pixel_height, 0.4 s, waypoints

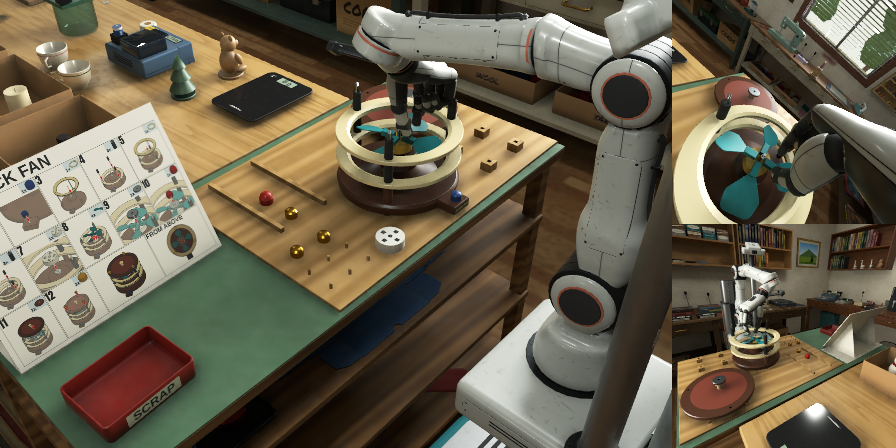R 132 724 1228, 4 100 6, 56 -8 83, 9, tips 21 45 176, 25 88 178, 6 62 106, -14 57 94, -30 56 85. Base. Camera 883, -2 62 78, 100 3 0

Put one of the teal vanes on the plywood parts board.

R411135131500500500501t500500500i502501500m497500500r499500500l500500500 B500500500
